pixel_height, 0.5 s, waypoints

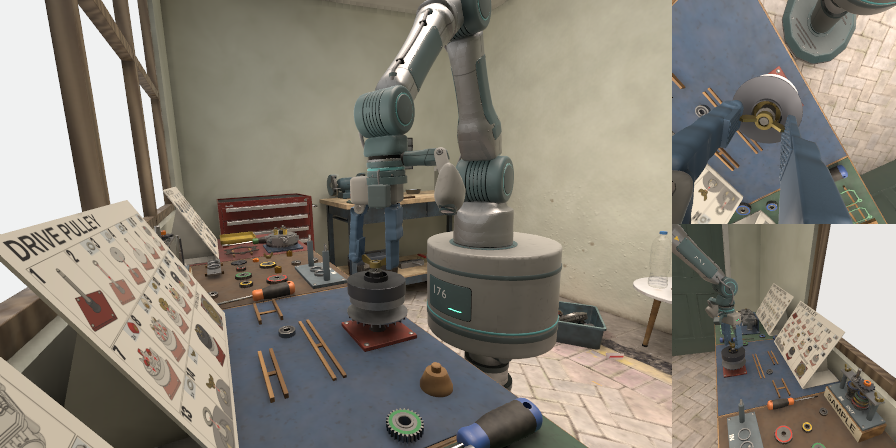R 85 160 551, 1 100 1, 88 0 -48, 50. Base. Camera 300, -1 16 99, 100 5 0

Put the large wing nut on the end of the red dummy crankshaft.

R388260139500500500513 B500500500
